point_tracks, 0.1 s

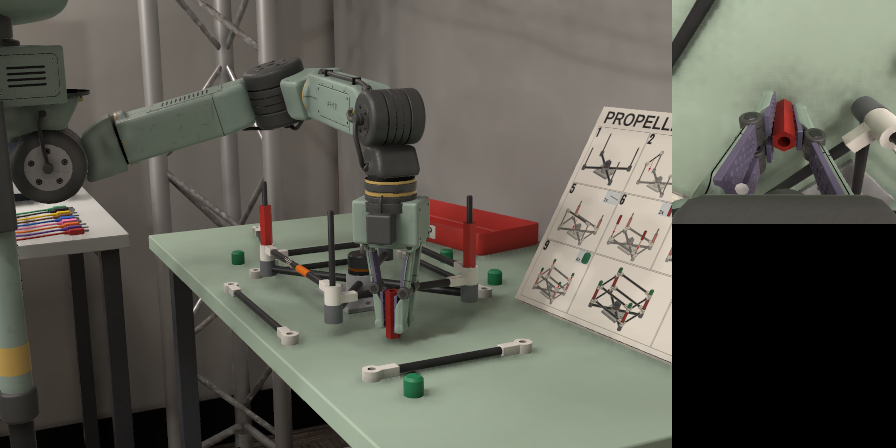R 71 112 1173, 3 98 21, -92 -5 38, 16. Base. Camera 389, -3 -98 -21
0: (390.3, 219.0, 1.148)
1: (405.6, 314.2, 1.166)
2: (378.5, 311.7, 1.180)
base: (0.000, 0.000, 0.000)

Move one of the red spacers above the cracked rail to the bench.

0: (390.2, 222.4, 1.149)
1: (399.5, 316.9, 1.170)
2: (384.3, 315.5, 1.178)
